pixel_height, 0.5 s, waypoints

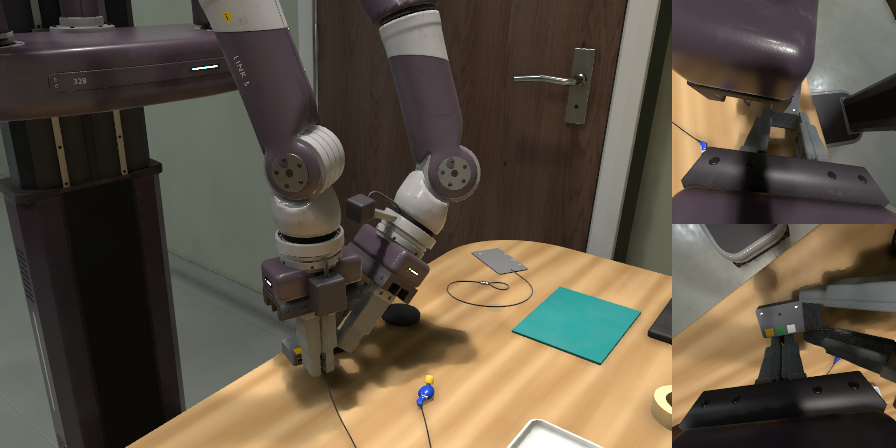R -21 390 566, 4 100 -1, 89 -3 46, 5. L 1 384 617, -57 77 -28, -46 -1 89, 35. Camera 433, 0 38 93, 100 0 0

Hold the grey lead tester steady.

R315357042506498499495 L338330049499498499465
